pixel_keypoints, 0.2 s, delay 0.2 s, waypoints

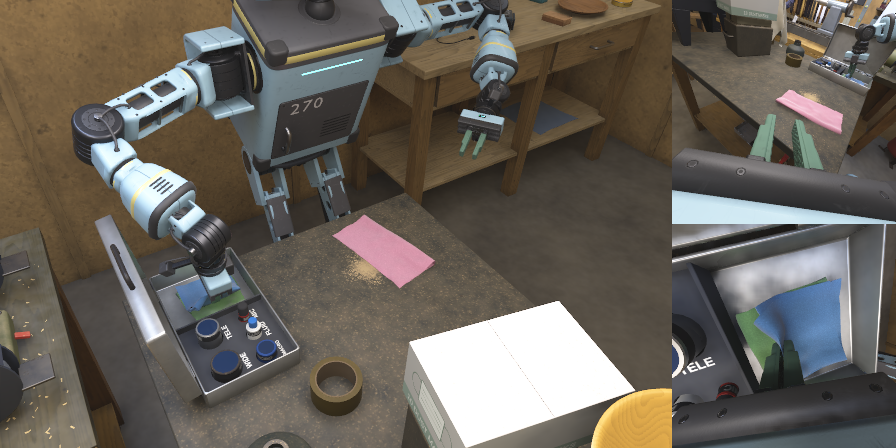R -268 157 1188, -11 63 77, -50 -71 50, 3. L 342 -184 1391, -42 79 -44, -89 -28 34, 22. Base. Camera 930, 0 -76 -65

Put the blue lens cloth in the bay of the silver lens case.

R374559500383618494374591507 B500501500
